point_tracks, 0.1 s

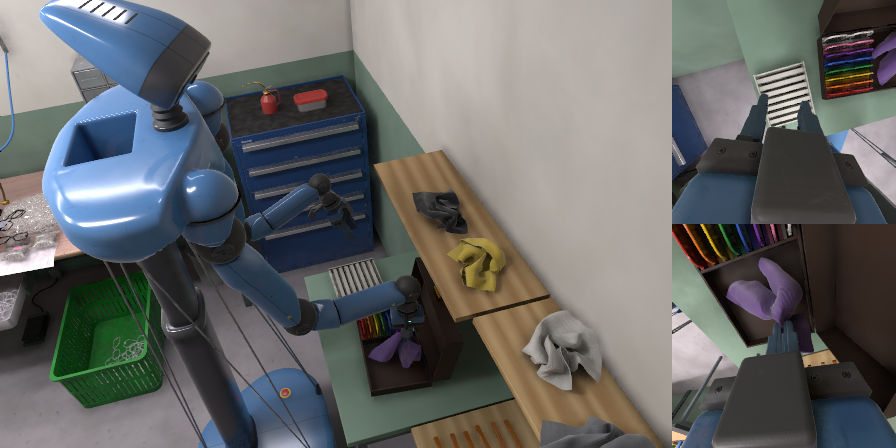R 221 350 1570, 9 75 66, 100 -9 -3, 2. L 56 26 1809, 49 71 50, -20 66 -73, 44. Base. Camera 1463, -9 -75 -66
0: (406.2, 310.8, 1.491)
1: (402.4, 335.5, 1.570)
2: (409.6, 334.9, 1.569)
10: (334.1, 205.9, 1.749)
11: (349.1, 236.2, 1.786)
12: (352.2, 224.3, 1.833)
base: (0.000, 0.000, 0.000)

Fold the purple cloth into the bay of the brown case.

0: (410.1, 312.1, 1.493)
1: (406.5, 336.9, 1.572)
2: (412.8, 336.0, 1.572)
10: (334.1, 205.9, 1.749)
11: (349.0, 236.2, 1.786)
12: (352.2, 224.3, 1.833)
